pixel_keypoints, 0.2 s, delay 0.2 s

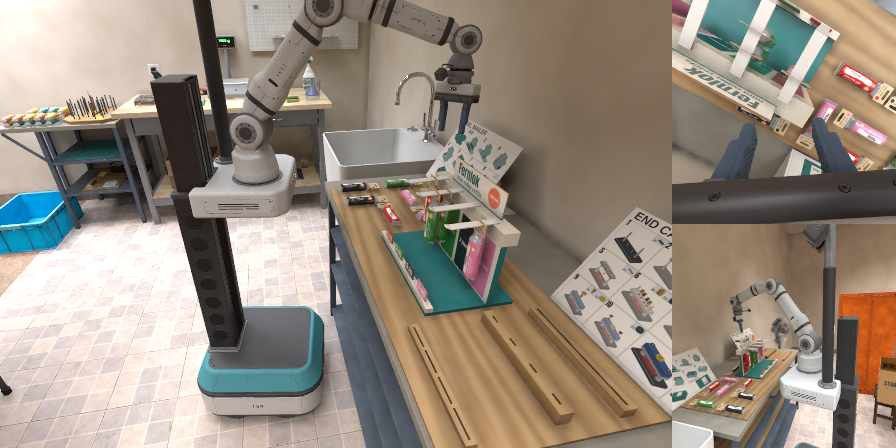R 328 -272 1039, -3 91 42, -71 -32 63, 51. Base. Camera 1491, -1 -86 -51

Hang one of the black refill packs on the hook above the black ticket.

R643312533649379536624376520 B500500500
